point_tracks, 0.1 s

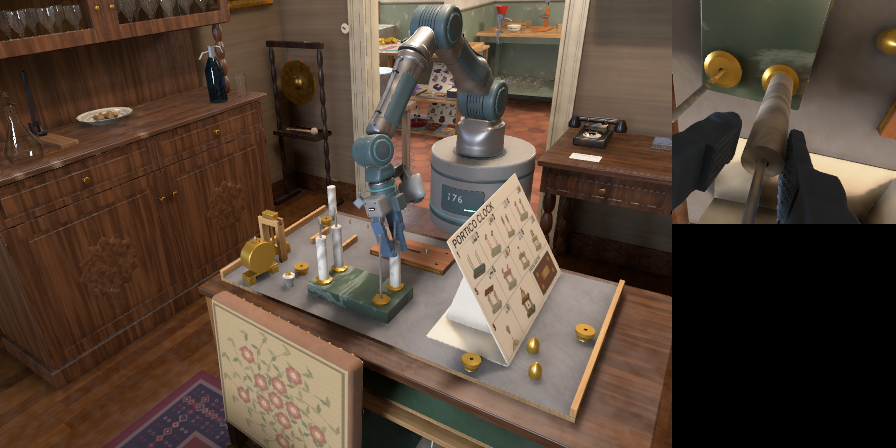R 157 57 1261, 29 92 27, 63 -39 67, 33. Base. Camera 796, -6 -89 -45
0: (385.9, 200.7, 1.229)
1: (392.5, 250.7, 1.243)
2: (404.4, 241.6, 1.279)
base: (0.000, 0.000, 0.000)

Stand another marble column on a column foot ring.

0: (386.0, 193.1, 1.221)
1: (392.7, 243.4, 1.235)
2: (404.6, 234.6, 1.271)
